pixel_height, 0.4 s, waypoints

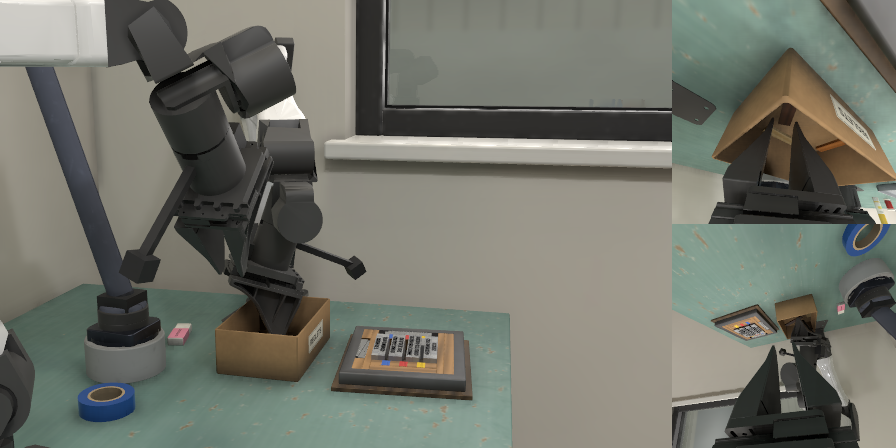R -109 196 727, 18 77 61, -96 -1 29, 22. L -81 357 969, -32 94 -9, 28 1 -96, 26. Camera 379, 0 21 98, 100 0 0

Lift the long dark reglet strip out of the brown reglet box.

R229264183500500500500 L277331023500499499499
